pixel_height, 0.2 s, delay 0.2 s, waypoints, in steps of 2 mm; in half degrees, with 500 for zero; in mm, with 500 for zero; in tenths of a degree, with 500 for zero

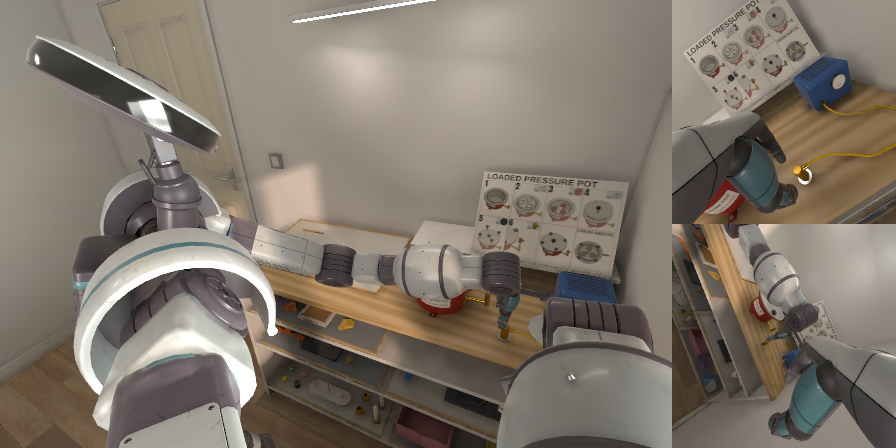R 338 502 357, 46 89 -6, 11 1 99, 34, tips 21 21 153, 21 96 155, 9 54 93. L 413 718 716, -1 100 -1, -51 -1 -86, 23, tips 22 -28 153, 22 -88 155, 9 -54 93. Base. Camera 1640, -5 46 88, 100 10 0

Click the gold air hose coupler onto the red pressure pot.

R574376569t500500500i500500500m500500499 L503315460500500500501t500501500i500500500m500500500 B500500500
